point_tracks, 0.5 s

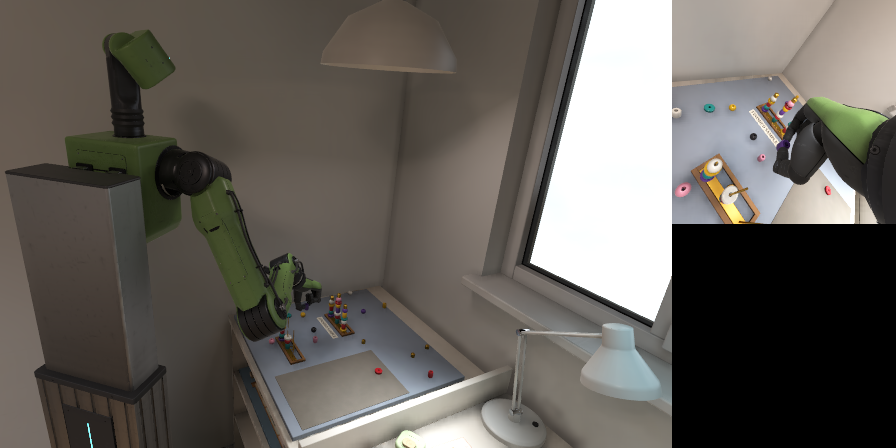R -94 275 1324, 1 94 35, 64 -28 72, 4, tips 18 33 107, 18 59 108, 7 44 67, -10 41 59. Base. Camera 1624, 7 -94 -33
0: (305.0, 274.4, 1.281)
1: (303.8, 308.7, 1.315)
2: (308.8, 305.6, 1.332)
3: (0.018, 0.033, 0.107)
4: (0.018, 0.059, 0.108)
5: (0.007, 0.044, 0.067)
6: (-0.010, 0.041, 0.059)
base: (0.000, 0.000, 0.000)

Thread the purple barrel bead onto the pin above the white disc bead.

0: (290.1, 276.1, 1.243)
1: (287.5, 311.1, 1.277)
2: (291.9, 308.4, 1.293)
3: (0.018, 0.034, 0.106)
4: (0.019, 0.055, 0.106)
